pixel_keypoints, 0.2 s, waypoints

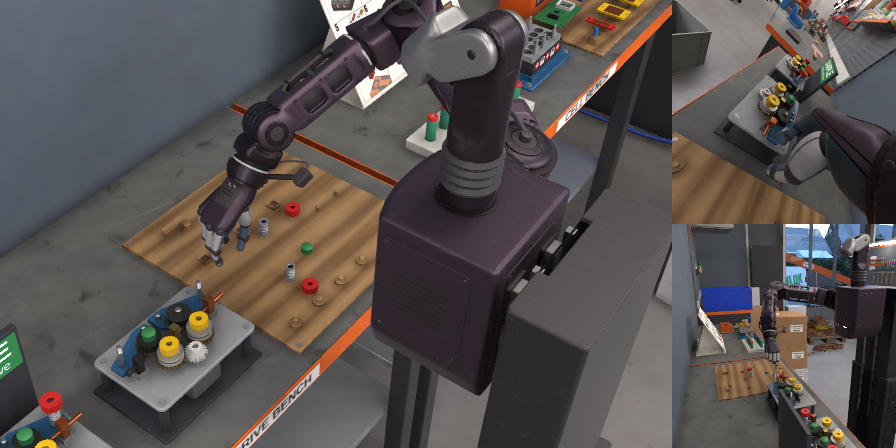R -160 43 1405, -4 75 67, -67 47 -57, 19, tips 12 18 105, 13 61 106, 5 37 62, -8 34 55, -18 32 50. Base. Camera 1990, 3 -75 -67

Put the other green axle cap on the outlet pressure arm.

R417425527429505526408525525t500500500i501501500m500500500r500500500l500501500 B500500500
